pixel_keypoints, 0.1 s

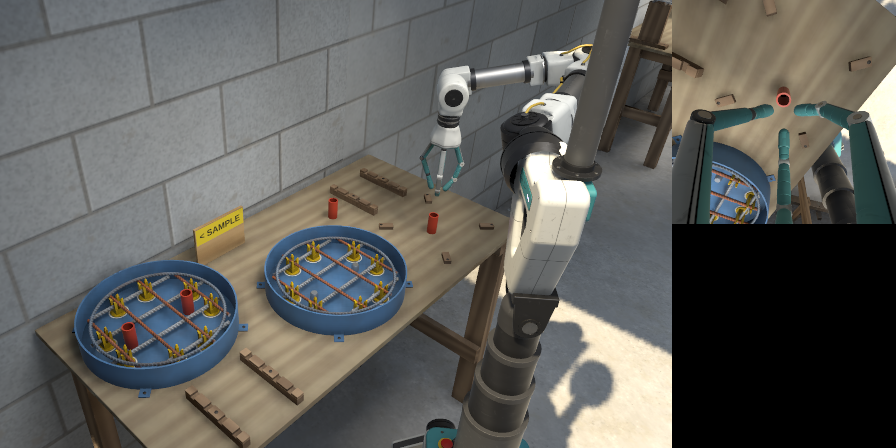R 291 -101 1767, -3 82 57, 74 41 -54, 31, tips 0 -22 199, 19 11 200, -19 11 200. Base. Camera 1073, 4 -82 -57

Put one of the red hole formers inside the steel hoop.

R604410514590458515608471511t500494500i506504500m495504500 B500500500
